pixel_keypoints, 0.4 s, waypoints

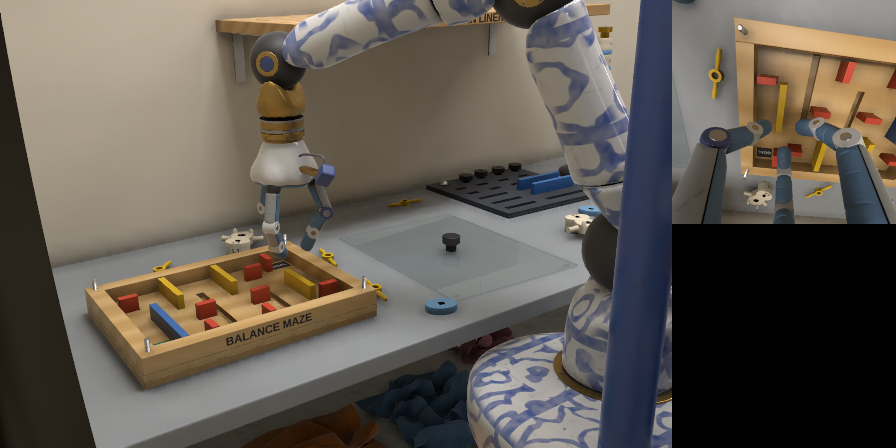R -67 27 1015, 3 95 33, -99 8 -15, 32, tips 0 -24 146, 20 12 146, -21 12 147. Base. Camera 433, -3 -95 -32

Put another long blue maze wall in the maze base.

R527378591544491584514491597t500500500i500500500m500500500
